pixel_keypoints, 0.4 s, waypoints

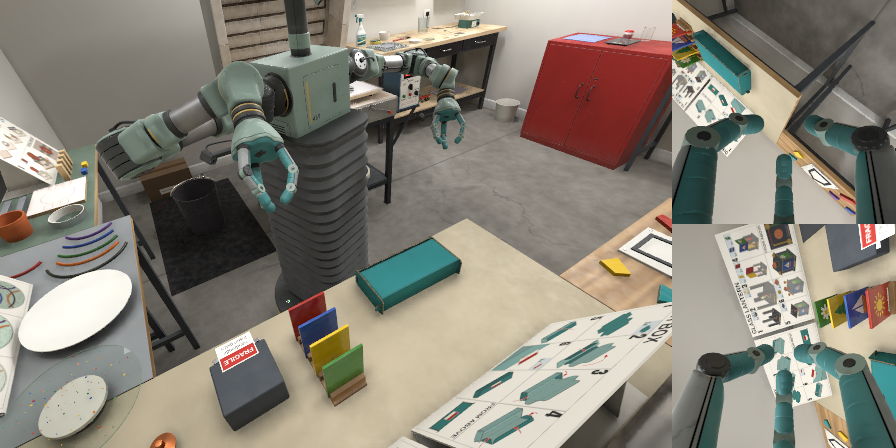R -109 -42 558, 32 92 -23, 49 5 87, 24, tips 0 -20 146, 17 10 147, -17 10 146. L 383 -284 1108, -2 99 -16, 11 16 98, 47, tips 0 32 146, 28 -16 146, -27 -16 146. Base. Camera 1549, -7 -78 -63

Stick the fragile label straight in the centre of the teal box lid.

R381500632389568591400579593t500500500i500500500m500500500 L608328501607381496612371505i500500500m501499500 B500500500
